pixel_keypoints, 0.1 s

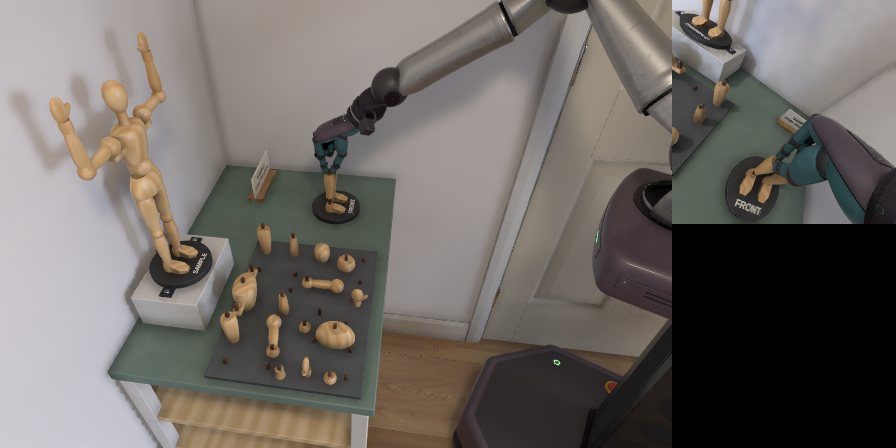R -17 -129 1046, -6 74 67, -98 -18 11, 0, tips 15 37 125, 16 53 126, 6 44 66, -10 41 59, -22 40 53. Camera 745, -1 -74 -67

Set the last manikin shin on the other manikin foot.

R494352506t501508497i501492498m500500500r500500500l500500500
